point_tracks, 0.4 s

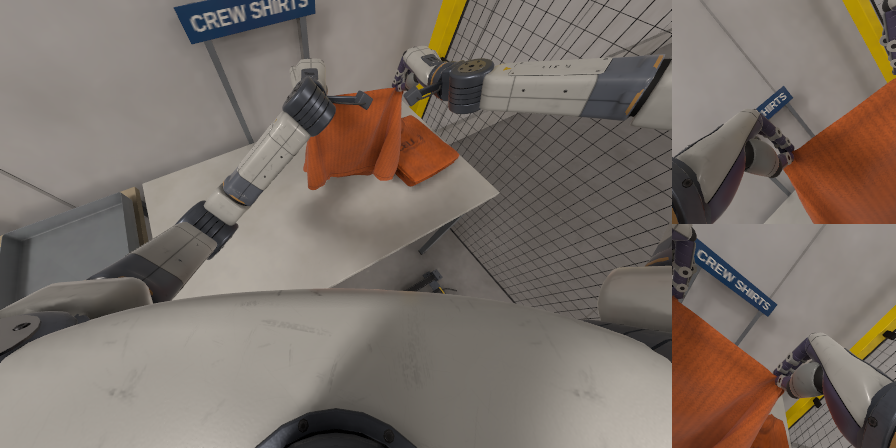R 164 -369 591, -21 -10 97, -31 -94 -16, 0, tips 14 40 124, 22 49 125, 5 51 126, -13 47 122, -28 49 109. L -46 -331 571, -4 -13 99, 6 99 13, 0, tips 15 -39 124, 22 -51 126, 8 -51 126, -13 -47 121, -28 -49 110. Base. Head 0 63. Camera 1626, 0 -45 -89
0: (424.1, 54.3, 0.474)
1: (398.1, 87.1, 0.592)
2: (396.1, 79.2, 0.589)
3: (0.014, 0.040, 0.124)
4: (0.022, 0.049, 0.125)
5: (0.005, 0.051, 0.126)
6: (-0.013, 0.047, 0.122)
7: (-0.028, 0.049, 0.109)
10: (314.6, 66.7, 0.452)
11: (317.3, 97.5, 0.573)
12: (316.7, 89.1, 0.570)
13: (0.015, -0.039, 0.124)
14: (0.022, -0.051, 0.126)
15: (0.008, -0.051, 0.126)
16: (-0.013, -0.047, 0.121)
17: (-0.028, -0.049, 0.110)
base: (0.000, 0.000, 0.000)
head: (0.001, 1.101)

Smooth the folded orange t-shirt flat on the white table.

0: (423.8, 54.2, 0.474)
1: (397.9, 87.0, 0.592)
2: (395.9, 79.1, 0.589)
3: (0.019, 0.076, 0.106)
4: (0.018, 0.029, 0.116)
5: (0.005, 0.040, 0.120)
7: (-0.027, 0.050, 0.109)
10: (314.3, 66.6, 0.453)
11: (317.0, 97.4, 0.573)
12: (316.4, 89.1, 0.570)
13: (0.019, -0.071, 0.107)
14: (0.019, -0.029, 0.115)
15: (0.005, -0.039, 0.119)
base: (0.062, -0.113, 0.100)
head: (0.000, 1.098)
